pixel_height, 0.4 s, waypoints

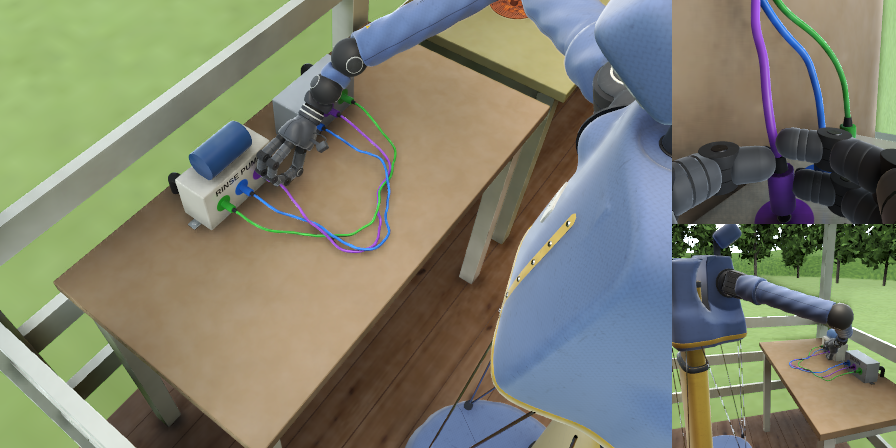R -162 1215 1020, -51 62 -59, -48 -78 -40, 4, tips 0 -17 159, 15 4 160, -15 16 161. Base. Camera 1274, 0 81 59, 100 0 0

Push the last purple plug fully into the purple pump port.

R268179059500500500496t500516490i500487492m500485492 B500500500
